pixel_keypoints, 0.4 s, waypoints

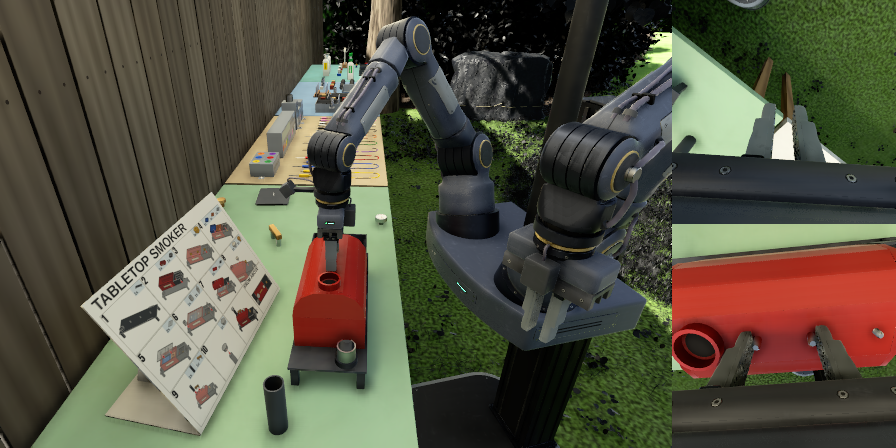R -7 65 866, 0 88 48, 7 -48 87, 57. L 261 130 541, 1 88 48, 55 40 -74, 16. Base. Camera 675, -1 -88 -48

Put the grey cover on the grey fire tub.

R495466499494563493497528505 L724531500 B500500500
